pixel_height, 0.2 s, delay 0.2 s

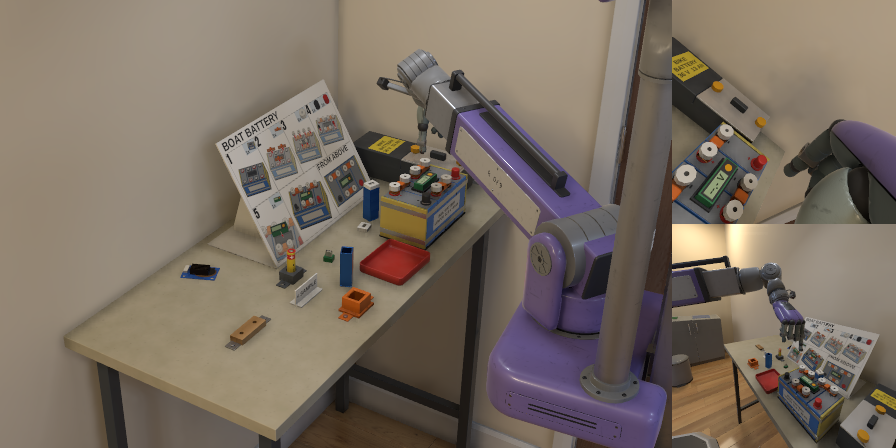R 213 990 2060, 0 100 0, 54 0 84, 43, tips 15 5 122, 15 90 122, 6 37 87, -9 32 78, -19 32 70. Base. Camera 1245, 0 50 86, 100 0 0

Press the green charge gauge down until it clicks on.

done
